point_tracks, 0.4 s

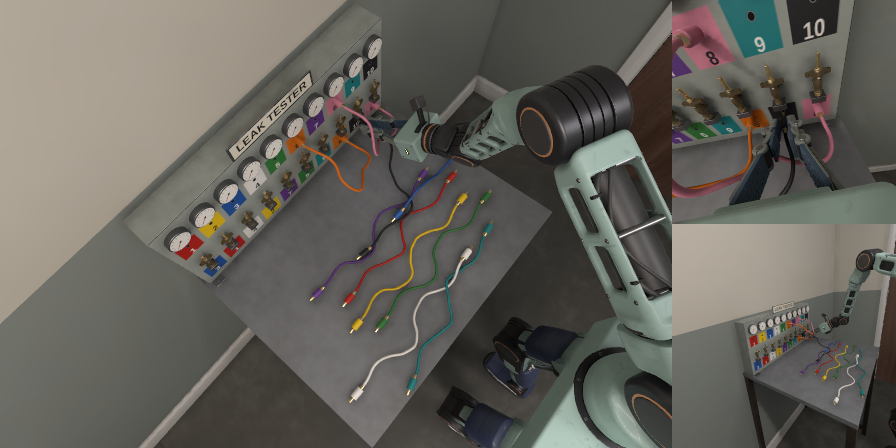R 86 -241 1023, -65 -31 70, 61 -76 22, 13. Base. Camera 938, -10 -36 -93
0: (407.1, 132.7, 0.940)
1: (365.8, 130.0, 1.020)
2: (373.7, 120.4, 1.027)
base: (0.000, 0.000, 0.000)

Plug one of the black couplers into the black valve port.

0: (402.5, 129.5, 0.942)
1: (363.2, 124.7, 1.023)
2: (368.1, 118.9, 1.027)
